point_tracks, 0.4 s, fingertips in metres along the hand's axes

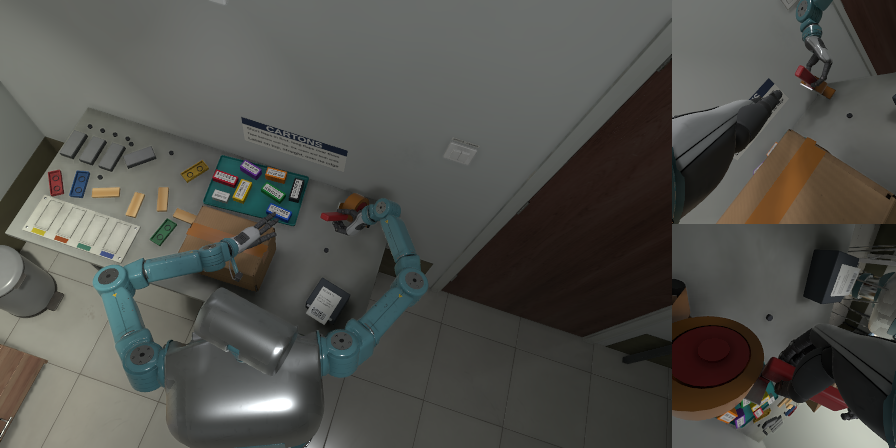R 14 -27 1757, -62 -41 67, -39 90 18, 15, tips 5 30 123, 22 60 125, 4 62 125. L -261 60 1640, 12 18 98, -63 78 -6, 30, tips 56 -104 75, 26 -143 97, 5 -154 102. Base. Camera 1758, 8 -40 -91
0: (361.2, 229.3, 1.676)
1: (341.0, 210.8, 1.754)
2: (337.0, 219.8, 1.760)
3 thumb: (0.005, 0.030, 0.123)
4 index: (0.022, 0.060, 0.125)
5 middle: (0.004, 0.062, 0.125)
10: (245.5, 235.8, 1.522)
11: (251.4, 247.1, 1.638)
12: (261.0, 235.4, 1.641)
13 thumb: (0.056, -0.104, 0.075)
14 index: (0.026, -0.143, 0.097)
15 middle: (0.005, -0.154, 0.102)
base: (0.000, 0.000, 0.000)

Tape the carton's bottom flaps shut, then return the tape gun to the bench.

0: (358.6, 230.4, 1.684)
1: (336.5, 220.2, 1.772)
2: (336.0, 225.9, 1.775)
3 thumb: (0.018, 0.055, 0.115)
4 index: (0.020, 0.046, 0.119)
5 middle: (0.004, 0.053, 0.122)
10: (245.6, 235.8, 1.523)
11: (251.6, 247.1, 1.638)
12: (261.1, 235.5, 1.642)
